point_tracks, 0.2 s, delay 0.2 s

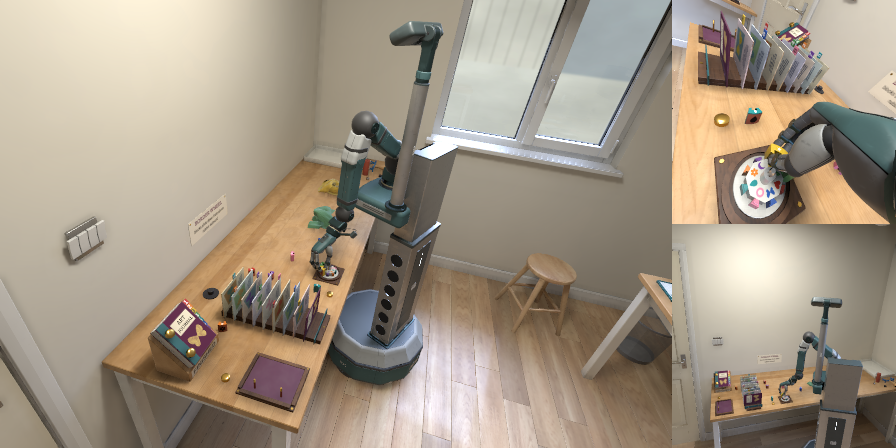R -56 176 1435, 0 95 32, -88 16 -45, 10, tips 16 32 124, 21 58 126, 5 58 125. Base. Camera 967, 9 -84 -53
0: (320.6, 238.8, 1.396)
1: (324.5, 265.7, 1.441)
2: (317.7, 267.3, 1.428)
3: (0.016, 0.032, 0.124)
4: (0.021, 0.058, 0.126)
5: (0.005, 0.058, 0.125)
base: (0.000, 0.000, 0.000)

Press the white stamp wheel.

0: (320.6, 238.8, 1.396)
1: (325.7, 265.5, 1.444)
2: (316.5, 267.6, 1.425)
3: (0.016, 0.027, 0.125)
4: (0.021, 0.063, 0.126)
5: (0.005, 0.064, 0.126)
